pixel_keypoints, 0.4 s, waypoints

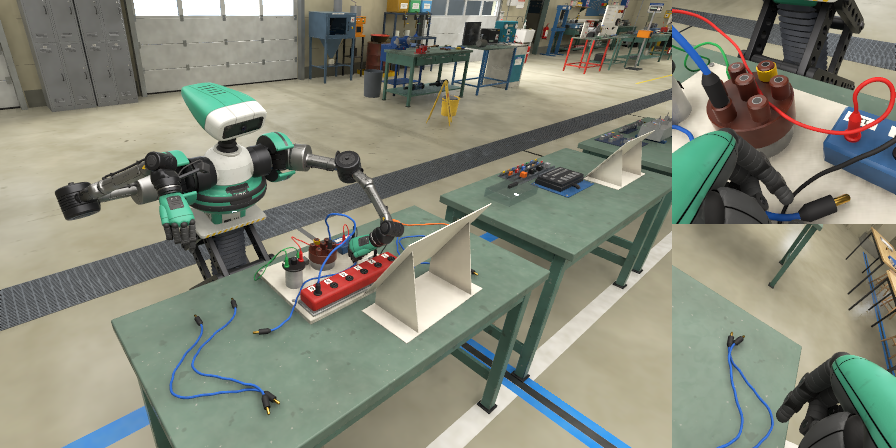R -385 53 1112, -2 88 48, 52 42 -74, 16, tips 15 25 124, 16 68 125, 6 44 74, -10 40 66, -21 39 60. L 83 114 1572, 1 55 83, 100 -3 0, 5, tips 15 -32 123, 16 -61 124, 7 -43 73, -10 -40 65, -21 -39 59. Base. Camera 917, 4 -88 -48

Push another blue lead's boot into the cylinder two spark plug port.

R346467500351525498354532503t500500500i500500500m500500500r500500500l500500500 L522520509524545508520544508t500500500i500500500m499499501r500500500l500500501 B500500500
